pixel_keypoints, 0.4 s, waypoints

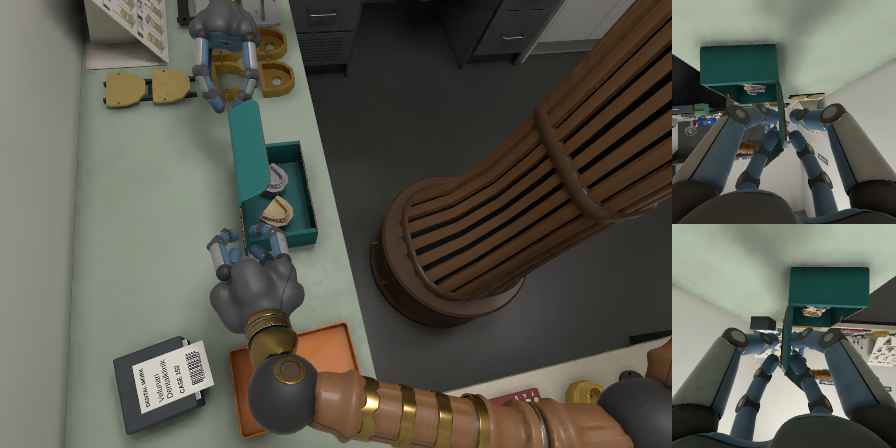R -211 -236 753, -1 99 16, 85 10 -52, 30, tips 0 -25 179, 25 0 178, 0 25 179, -24 0 179. L -151 36 643, -34 -53 78, -69 70 18, 30, tips 0 25 179, 24 0 178, 0 -25 179, -25 0 179. Base. Camera 1624, 12 -39 -91

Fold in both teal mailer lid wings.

R390222500384320498400318502t500504500i497500500m500496500r504500500 L423602500402544499418518501t500496500i497500501m500505500r504500500 B500500500
